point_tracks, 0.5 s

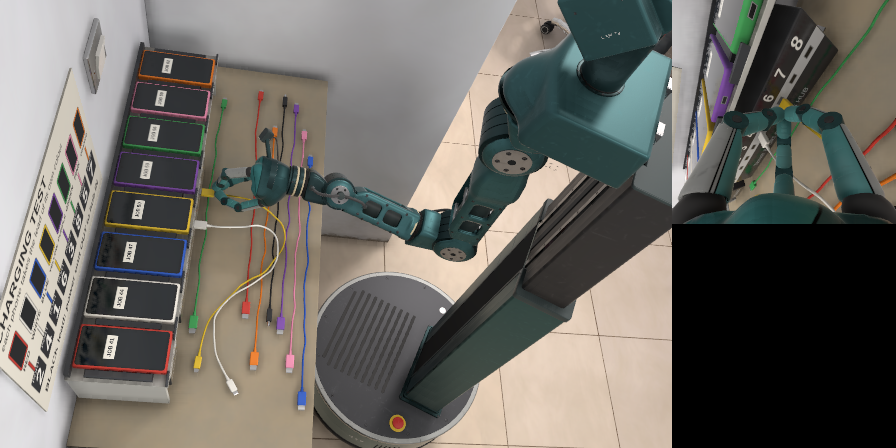R -237 -72 1319, -92 12 38, 39 47 80, 0, tips 0 -8 150, 7 4 151, -8 4 151. Base. Camera 1228, 17 -47 -87
0: (271.0, 179.5, 1.274)
1: (216.8, 185.2, 1.311)
2: (222.0, 190.3, 1.327)
3: (0.000, -0.008, 0.150)
4: (0.007, 0.004, 0.151)
5: (-0.008, 0.004, 0.151)
base: (0.000, 0.000, 0.000)

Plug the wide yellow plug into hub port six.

0: (273.6, 177.4, 1.266)
1: (218.2, 182.6, 1.302)
2: (224.8, 189.0, 1.322)
3: (0.000, -0.011, 0.152)
4: (0.009, 0.006, 0.153)
5: (-0.010, 0.006, 0.153)
